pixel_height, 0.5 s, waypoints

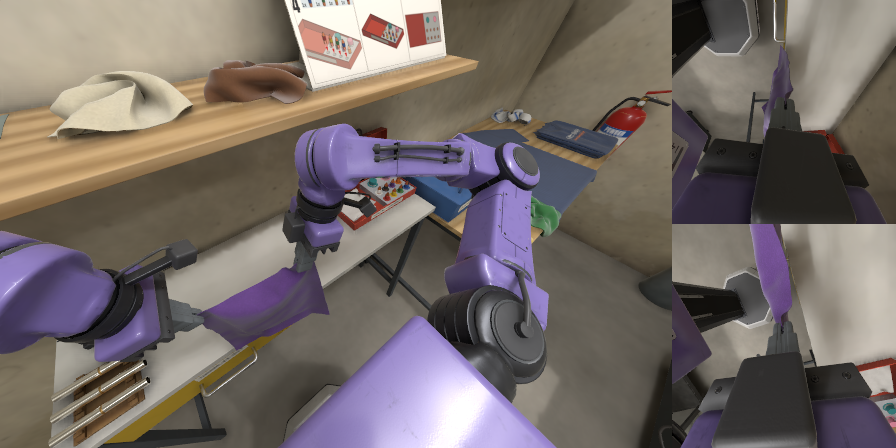R -61 359 227, -26 95 -15, -50 0 87, 2. L -229 363 124, 11 97 22, -50 -14 86, 2. Base. Head -38 48. Camera 616, 0 74 67, 100 0 0

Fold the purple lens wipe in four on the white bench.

R302262258500500500498 L189319254500500500498 B500500500 E501501
